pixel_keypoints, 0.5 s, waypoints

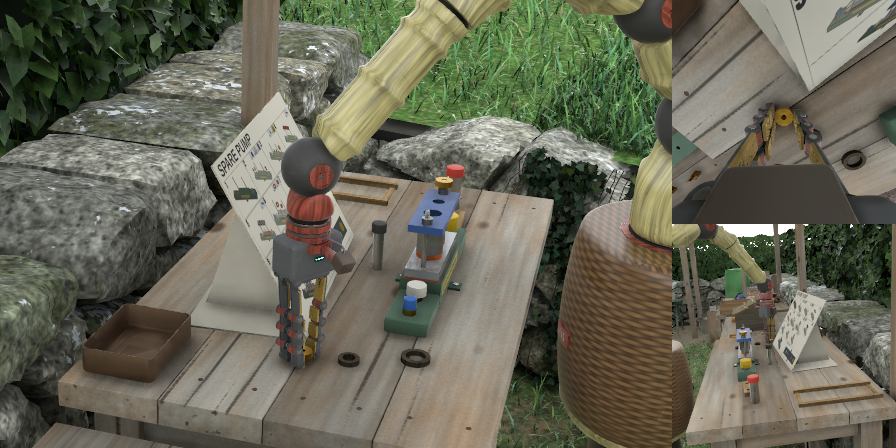R -48 177 1633, -5 92 38, 75 -22 63, 28. Base. Camera 804, 5 -93 -38

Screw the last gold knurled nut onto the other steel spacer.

R486512500478629504485621496 B500500500
